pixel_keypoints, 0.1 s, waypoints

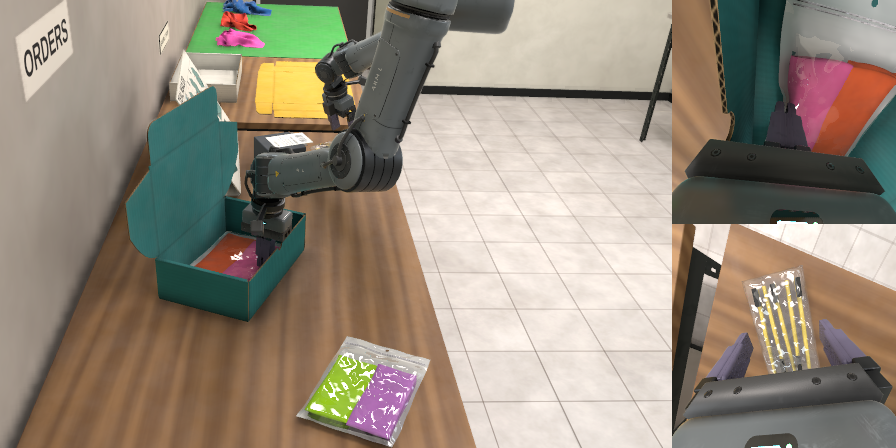R 28 -277 2122, 20 75 62, 57 42 -70, 94. L -154 77 1541, -10 86 51, -94 -25 24, 3. Base. Camera 863, 5 -87 -49

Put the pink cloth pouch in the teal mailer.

R500307500 L432481500417547502439557497 B500500500
